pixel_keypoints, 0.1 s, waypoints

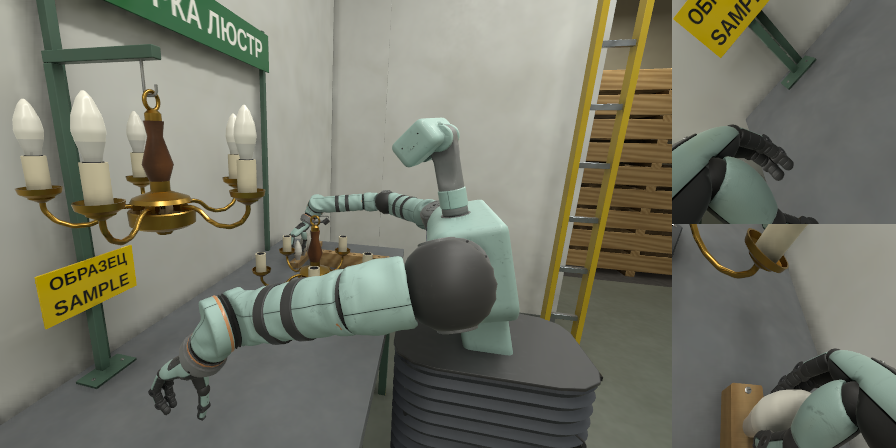R -157 107 1380, -2 97 24, -84 11 -53, 29, tips 13 19 104, 20 61 106, 5 60 105. L -237 290 529, -2 97 24, 97 8 -25, 45, tips 12 -10 104, 20 -68 105, 6 -68 105. Base. Camera 498, 2 -97 -24

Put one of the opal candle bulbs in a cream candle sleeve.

R461495500464536497458538503t501516496i499491498m500492498 L343673498366780501333767498t500499500i500500500m500500500 B500501500
